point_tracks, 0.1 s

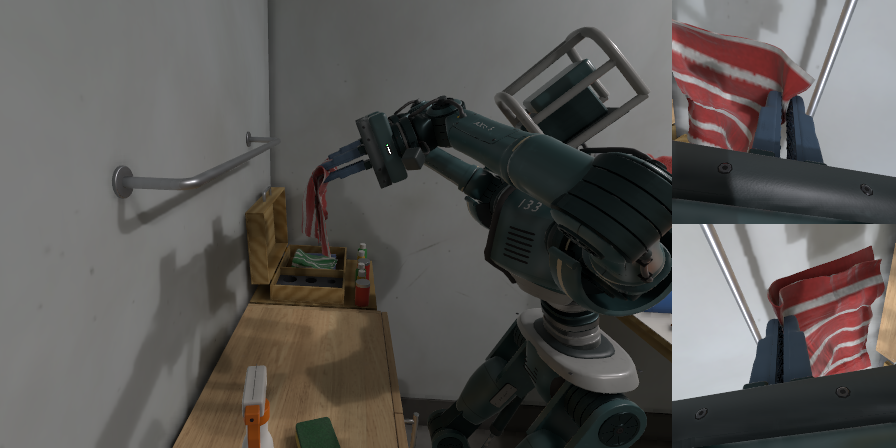R -2 -138 824, -91 41 -2, 40 88 26, 3. L -15 -86 646, -92 35 15, -38 -89 -26, 7. Base. Camera 585, 3 -95 -30
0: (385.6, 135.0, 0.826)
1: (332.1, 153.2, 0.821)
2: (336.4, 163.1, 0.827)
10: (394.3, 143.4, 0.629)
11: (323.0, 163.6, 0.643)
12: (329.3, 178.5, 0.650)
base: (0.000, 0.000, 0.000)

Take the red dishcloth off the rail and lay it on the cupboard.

0: (384.5, 145.6, 0.844)
1: (331.9, 162.8, 0.839)
2: (336.6, 173.7, 0.846)
10: (392.9, 157.4, 0.647)
11: (323.9, 177.3, 0.662)
12: (329.5, 190.6, 0.668)
